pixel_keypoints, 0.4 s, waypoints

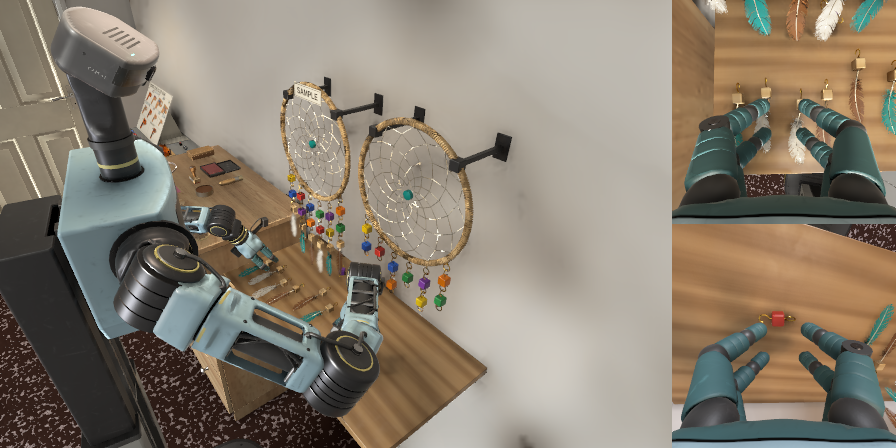R 49 287 1019, -5 77 63, -74 -45 50, 34, tips 19 -25 131, 19 25 131, -19 25 131, -19 -25 131. L -212 110 1268, 44 53 72, 57 45 -68, 29, tips 19 23 131, 19 -23 131, -19 -22 131, -19 22 131. Base. Camera 874, -1 -84 -54

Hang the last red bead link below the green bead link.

R521622505522669522501671482i500500500m500500500r500500500 L407522500435559498426544502t500500501i500500500m500500500r500500500 B500500500
